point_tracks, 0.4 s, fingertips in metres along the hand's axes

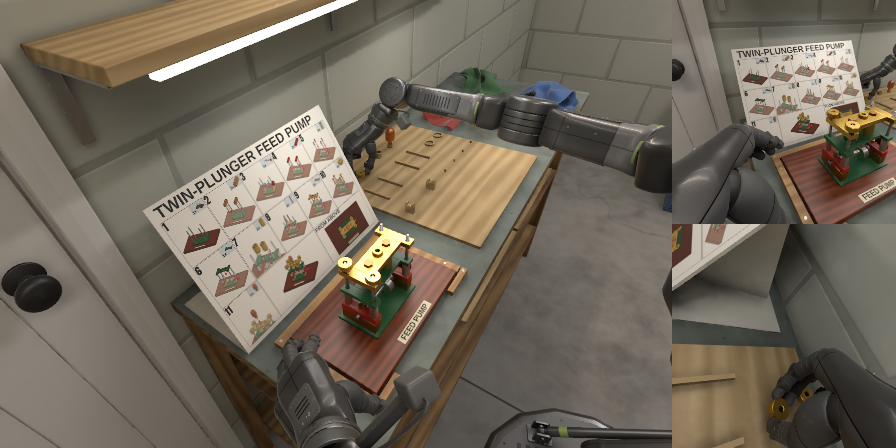R 66 -140 1045, 8 75 65, -97 21 -13, 18, tips 15 29 124, 24 61 125, 6 62 125, -10 40 64, -21 39 58. L 10 186 484, 36 22 91, 74 52 -42, 96, tips 15 12 123, 21 -106 124, 4 -106 125, -13 -107 122, -28 -104 102. Base. Camera 610, -8 -75 -65
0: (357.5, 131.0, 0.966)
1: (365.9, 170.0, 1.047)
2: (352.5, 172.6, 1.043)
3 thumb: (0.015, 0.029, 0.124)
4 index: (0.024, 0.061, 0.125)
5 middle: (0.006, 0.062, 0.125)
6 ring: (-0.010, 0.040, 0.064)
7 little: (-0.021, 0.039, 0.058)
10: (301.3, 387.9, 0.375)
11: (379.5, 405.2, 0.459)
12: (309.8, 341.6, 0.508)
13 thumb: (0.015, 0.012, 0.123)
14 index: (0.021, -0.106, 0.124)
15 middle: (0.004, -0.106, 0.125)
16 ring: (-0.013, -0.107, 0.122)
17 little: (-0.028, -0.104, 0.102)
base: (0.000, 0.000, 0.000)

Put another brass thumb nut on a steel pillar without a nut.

0: (359.1, 111.5, 0.924)
1: (365.0, 154.2, 1.004)
2: (356.7, 156.0, 1.000)
3 thumb: (0.015, 0.037, 0.122)
4 index: (0.024, 0.058, 0.124)
5 middle: (0.006, 0.058, 0.124)
6 ring: (-0.010, 0.040, 0.061)
7 little: (-0.021, 0.039, 0.055)
10: (301.3, 387.9, 0.375)
11: (379.5, 405.1, 0.459)
12: (309.8, 341.5, 0.508)
